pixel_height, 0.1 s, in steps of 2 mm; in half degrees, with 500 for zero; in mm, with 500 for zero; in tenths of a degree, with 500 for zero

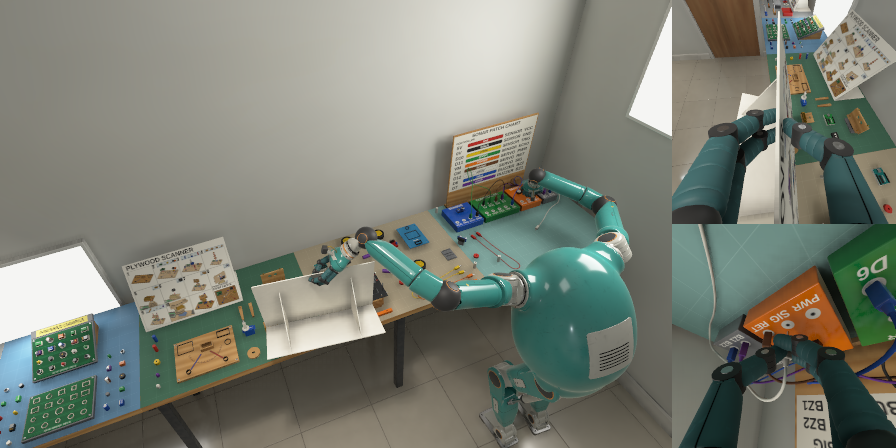R 868 1402 1743, 22 84 51, -96 9 26, 0, tips 0 -5 142, 12 -3 143, -12 14 148. L -166 1089 979, -78 62 -11, -16 -2 99, 0, tips 0 5 145, 12 -11 145, -12 -6 145. Base. Camera 2305, -6 66 75, 100 8 0

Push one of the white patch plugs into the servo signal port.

R529194448502500499500t500526483i500483489m500471485 L313276609t500474483i500521489m500527483 B500500500
